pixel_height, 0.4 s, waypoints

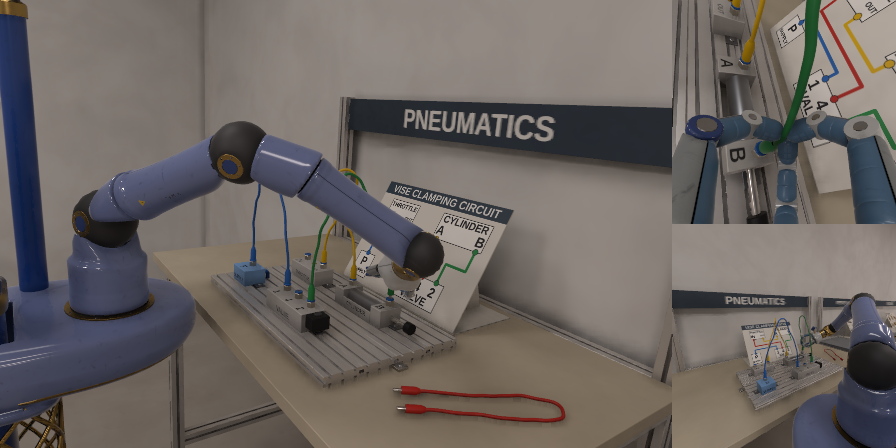R 138 336 979, -5 45 89, 100 0 5, 3, tips 0 -10 131, 8 6 131, -5 7 131. Base. Camera 461, 1 23 97, 100 -6 0

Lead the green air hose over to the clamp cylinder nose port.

R391277118500500500497t500510494i489493492m509491490 B500499500
